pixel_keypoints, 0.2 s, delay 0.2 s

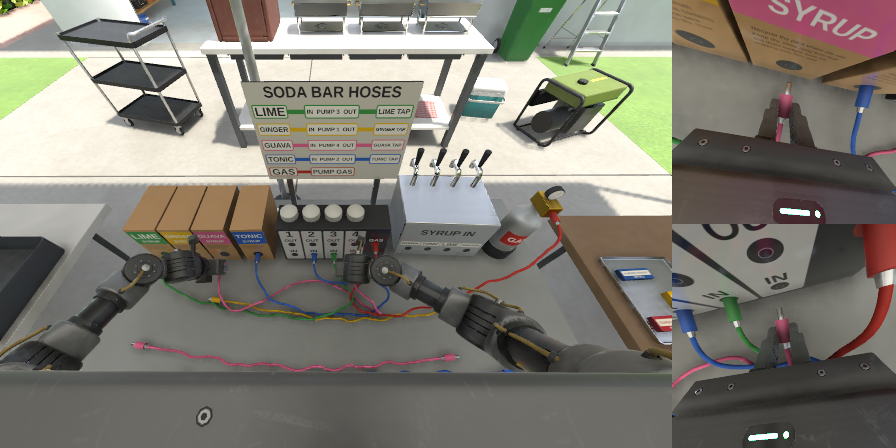R 55 156 844, 0 19 98, 100 0 0, 16. L -393 151 841, 6 19 98, 100 -5 -5, 16. Base. Head 0 54. Camera 823, 0 -58 -81

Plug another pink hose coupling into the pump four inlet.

R519558512514560510520560510 L364558510387559510382559509 B500500500
